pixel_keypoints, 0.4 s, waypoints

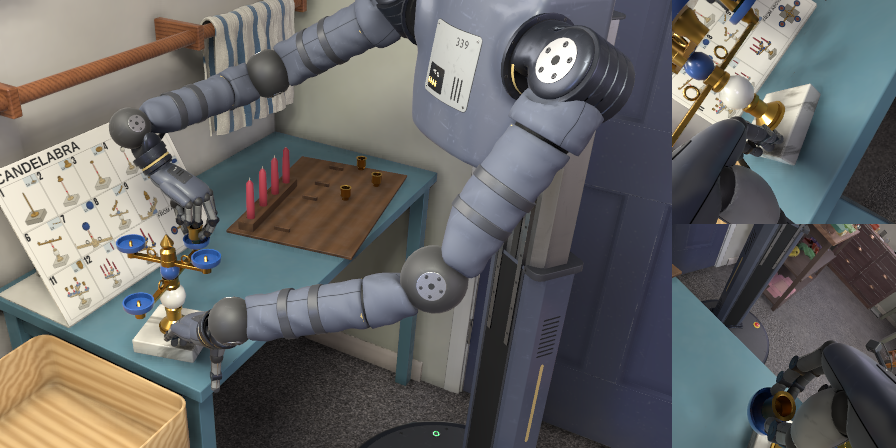R -267 9 1392, -2 87 50, 95 17 -25, 21, tips 15 29 124, 24 64 125, 6 65 125, -10 40 64, -21 40 58. L -235 240 1287, -20 80 56, 51 57 -64, 96, tips 15 12 123, 21 -106 124, 4 -106 126, -13 -107 122, -28 -104 102. Base. Camera 882, 3 -87 -49

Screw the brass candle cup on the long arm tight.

R354420501357501504362510497t501513497i499493498m500496498r500500496l501500497 L373628502379738502354673500t500500500i500501500m499501500 B500500500
